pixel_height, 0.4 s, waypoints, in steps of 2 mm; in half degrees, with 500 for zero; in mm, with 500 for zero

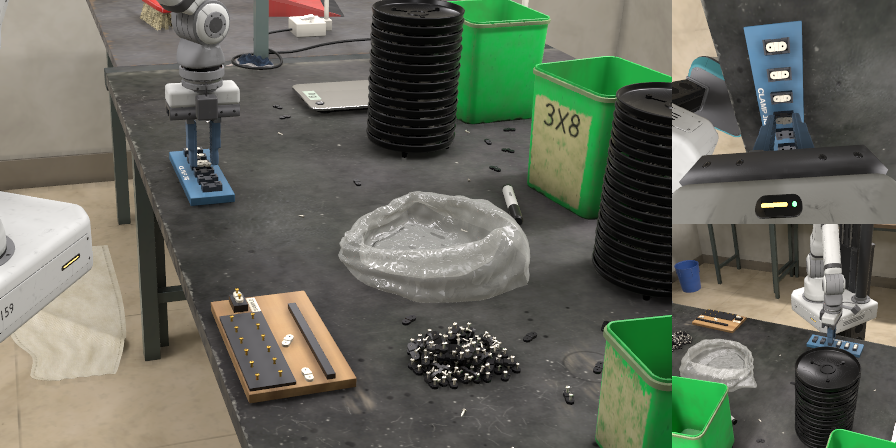R -197 579 1510, 0 100 -1, 95 1 30, 23. Camera 1385, 1 42 91, 100 -3 0

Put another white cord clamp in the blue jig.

R203161399500500500477
